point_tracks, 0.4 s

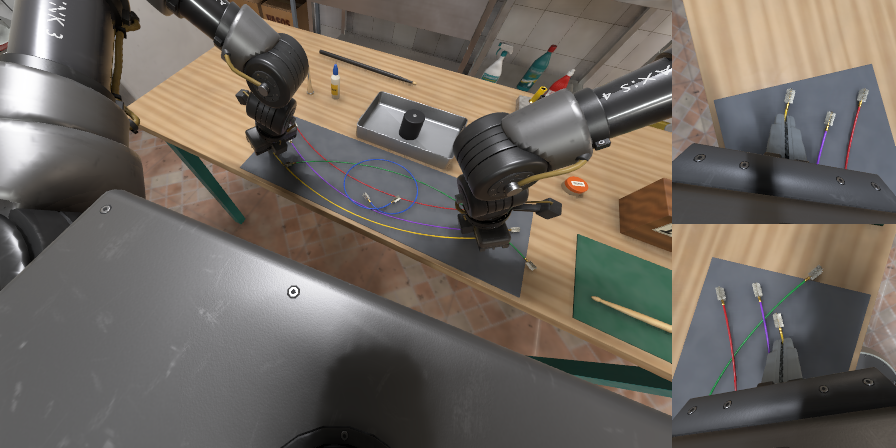R 332 28 507, 47 39 79, 1 89 -45, 2. L -179 -208 626, -27 6 96, 81 -52 26, 2. Base. Camera 486, 0 -45 -89
0: (485.0, 212.8, 0.412)
1: (480.4, 231.0, 0.511)
2: (483.4, 239.9, 0.502)
10: (271.1, 128.6, 0.511)
11: (274.5, 146.8, 0.629)
12: (267.6, 150.1, 0.623)
base: (0.000, 0.000, 0.000)

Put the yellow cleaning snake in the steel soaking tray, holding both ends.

0: (516.3, 198.0, 0.350)
1: (500.2, 221.7, 0.453)
2: (504.2, 230.8, 0.444)
10: (264.3, 103.9, 0.451)
11: (271.4, 130.6, 0.570)
12: (264.1, 133.6, 0.565)
